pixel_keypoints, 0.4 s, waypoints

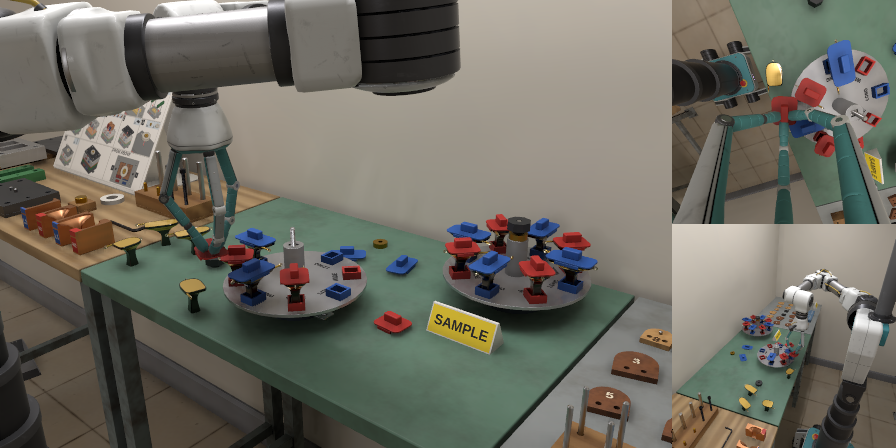R -176 29 936, 3 92 39, 100 -2 -4, 8, tips 0 -11 198, 11 6 199, -6 3 199. Base. Camera 496, -3 -93 -36

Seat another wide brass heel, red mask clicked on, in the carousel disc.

R353443516356560515370560517t500508497i489493496m510494496
